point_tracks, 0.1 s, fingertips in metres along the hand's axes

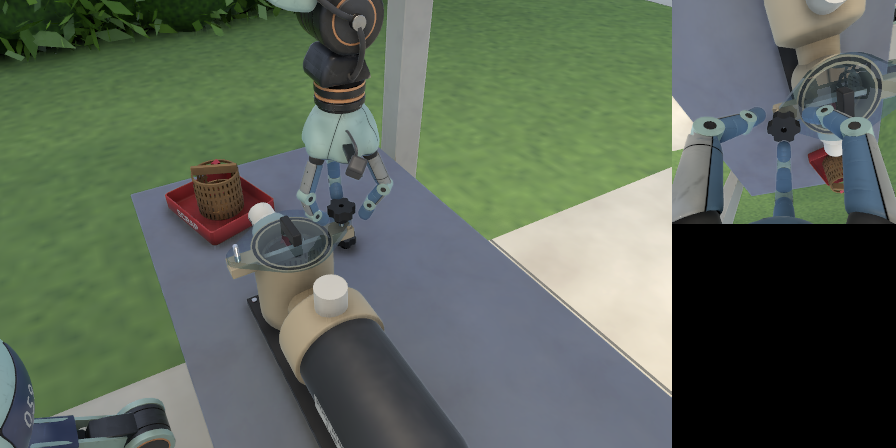R 7 -25 667, 2 78 63, -95 -19 26, 48, tips 0 -32 146, 28 16 146, -27 16 147. Base. Camera 1248, -2 -78 -63
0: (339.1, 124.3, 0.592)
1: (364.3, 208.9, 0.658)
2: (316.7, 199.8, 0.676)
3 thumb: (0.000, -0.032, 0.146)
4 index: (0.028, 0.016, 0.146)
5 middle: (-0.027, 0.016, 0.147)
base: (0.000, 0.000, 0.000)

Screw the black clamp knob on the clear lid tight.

0: (339.2, 123.9, 0.591)
1: (356.3, 207.1, 0.660)
2: (324.4, 200.3, 0.673)
3 thumb: (0.000, -0.021, 0.146)
4 index: (0.019, 0.011, 0.146)
5 middle: (-0.016, 0.010, 0.147)
